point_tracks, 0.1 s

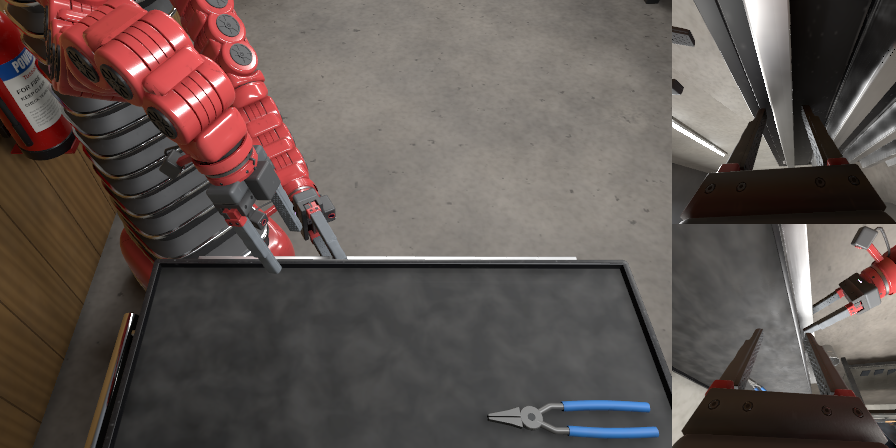R -71 26 691, 34 66 67, 34 -75 57, 61. L 6 68 807, 43 71 -56, 3 61 79, 52. Camera 745, -3 -61 -79
0: (239.6, 177.5, 0.611)
1: (269.1, 266.5, 0.668)
2: (293.3, 219.9, 0.714)
10: (307.6, 212.7, 0.874)
11: (339.1, 278.5, 0.836)
12: (338.1, 253.4, 0.779)

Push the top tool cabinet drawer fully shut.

0: (239.1, 178.0, 0.611)
1: (268.8, 267.1, 0.668)
2: (293.0, 220.3, 0.714)
10: (306.9, 207.8, 0.883)
11: (337.9, 273.1, 0.845)
12: (336.9, 248.4, 0.788)
